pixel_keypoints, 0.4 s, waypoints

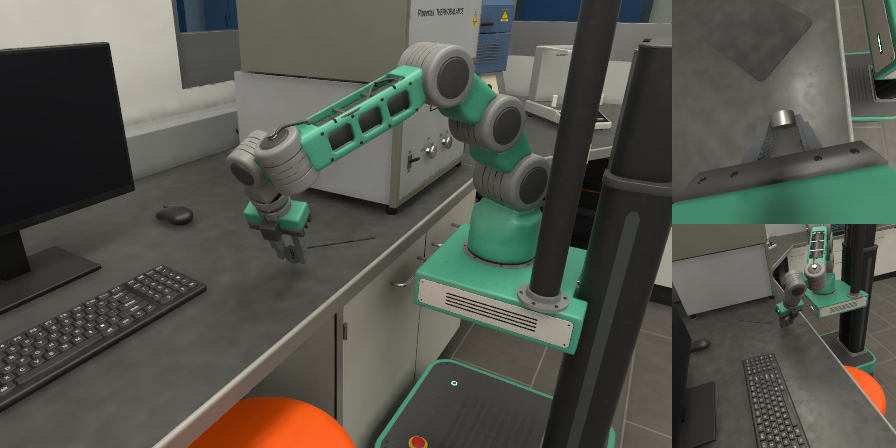R -87 60 1008, 16 63 76, 94 15 -32, 38. Camera 1275, 0 -91 -41

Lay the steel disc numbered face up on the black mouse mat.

R454437573459511536466515544
